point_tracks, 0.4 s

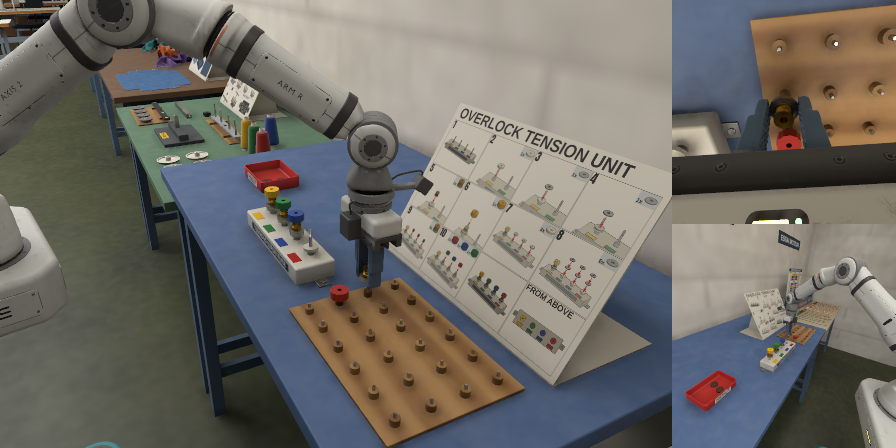R 52 81 856, 0 90 44, 44 40 -81, 27. Camera 497, -1 -90 -44
0: (369.6, 205.2, 0.803)
1: (360.3, 266.4, 0.875)
2: (374.6, 280.4, 0.837)

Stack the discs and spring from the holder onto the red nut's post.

0: (345.4, 170.7, 0.816)
1: (338.8, 234.6, 0.886)
2: (350.3, 245.5, 0.852)
